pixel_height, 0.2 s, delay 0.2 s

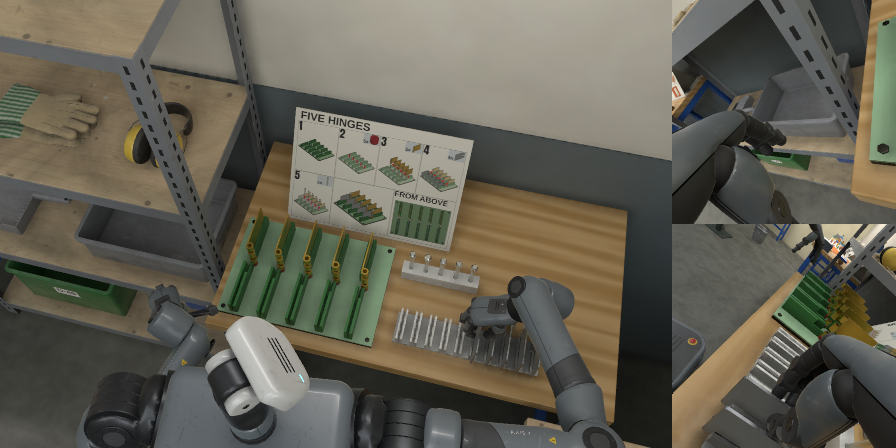R 275 1454 566, -1 100 0, -97 -1 26, 14, tips 17 32 123, 25 62 125, 6 62 125, -13 40 67. L -409 1480 626, 0 100 0, 48 0 -88, 96, tips 17 13 122, 29 -106 123, 6 -107 125, -18 -107 121. Base. Camera 1537, -3 86 50, 100 3 0

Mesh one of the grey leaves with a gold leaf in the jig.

R479332080500500500498t500501501i500496500m500497500r500500499 L178314056 B500500500
